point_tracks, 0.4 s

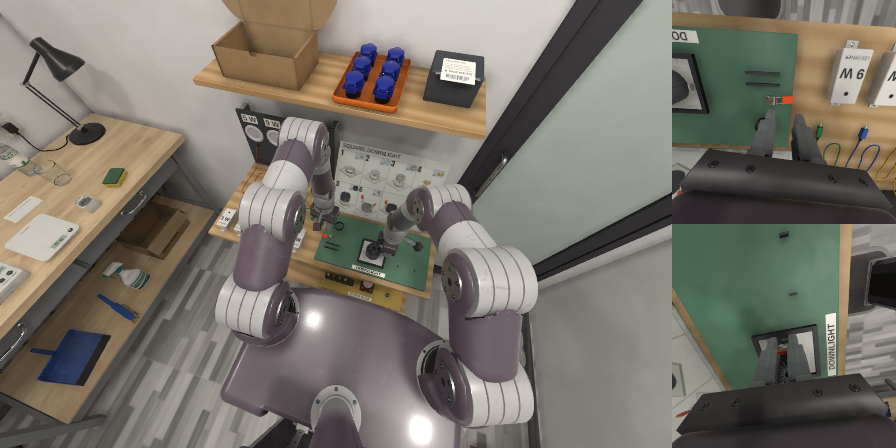R 193 105 929, 0 51 86, -31 82 -48, 15. L -40 4 946, 0 51 86, -91 -36 21, 25. Base. Camera 1763, 0 -51 -86
0: (391.8, 236.0, 0.826)
1: (386.4, 246.6, 0.938)
2: (384.5, 254.7, 0.920)
10: (323.5, 206.6, 0.843)
11: (319.4, 222.0, 0.951)
12: (329.9, 226.3, 0.941)
base: (0.000, 0.000, 0.000)

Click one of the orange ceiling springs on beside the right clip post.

0: (391.4, 237.4, 0.834)
1: (385.7, 249.4, 0.943)
2: (384.6, 254.0, 0.933)
